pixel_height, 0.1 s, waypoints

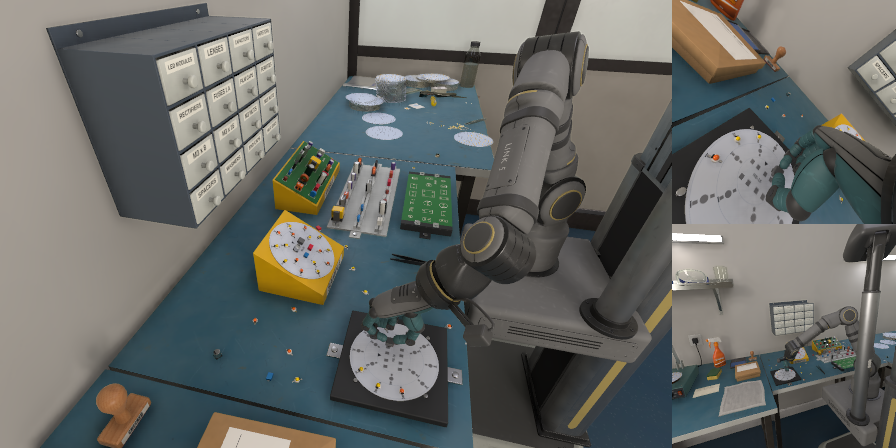R 83 455 345, -1 100 0, -97 -1 25, 3, tips 14 26 90, 15 47 92, 6 36 58. Base. Camera 488, 1 58 82, 100 -1 0

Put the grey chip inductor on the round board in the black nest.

R385341027500500500497t500503499i500498499m500500500 B500499500
